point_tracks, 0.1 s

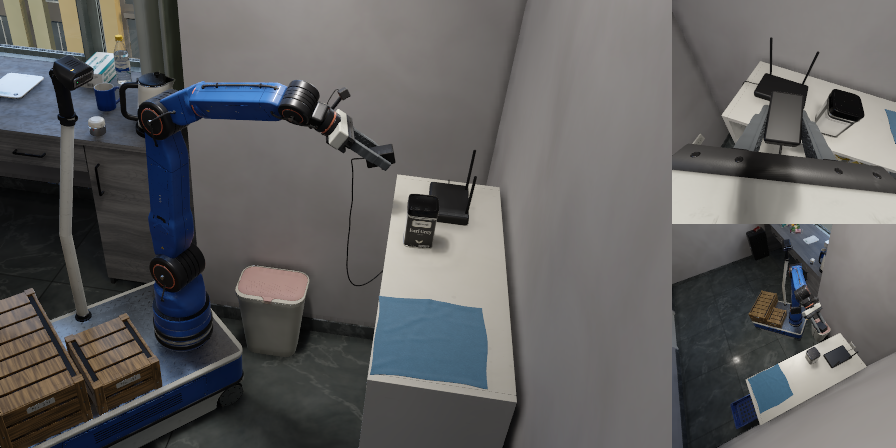R 126 -170 1814, 80 48 36, 3 56 -83, 49. Camera 2121, 6 -81 -59
0: (346.7, 134.2, 1.771)
1: (381.7, 152.1, 1.843)
2: (384.0, 164.8, 1.785)

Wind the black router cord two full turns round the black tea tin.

0: (352.2, 121.8, 1.822)
1: (385.7, 140.8, 1.891)
2: (388.4, 150.6, 1.841)
